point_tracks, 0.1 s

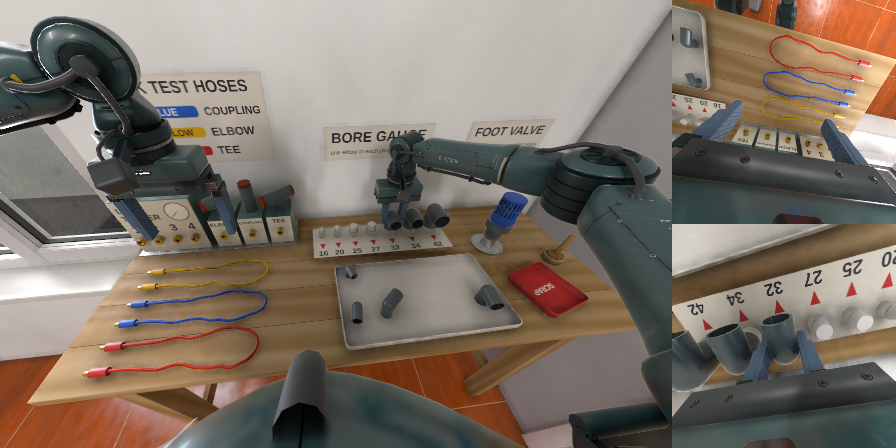R 160 -16 643, 0 75 66, -99 7 -8, 35. L -224 6 346, 0 75 66, -99 7 -8, 110. Base. Camera 480, 0 -75 -66
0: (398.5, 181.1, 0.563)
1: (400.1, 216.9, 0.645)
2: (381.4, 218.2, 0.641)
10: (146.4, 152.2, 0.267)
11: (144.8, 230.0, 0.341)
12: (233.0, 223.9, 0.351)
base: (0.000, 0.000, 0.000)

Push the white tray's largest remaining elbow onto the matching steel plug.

0: (398.6, 180.2, 0.563)
1: (402.1, 216.2, 0.644)
2: (379.6, 217.8, 0.639)
10: (146.4, 152.6, 0.266)
11: (144.8, 230.3, 0.340)
12: (233.0, 224.3, 0.351)
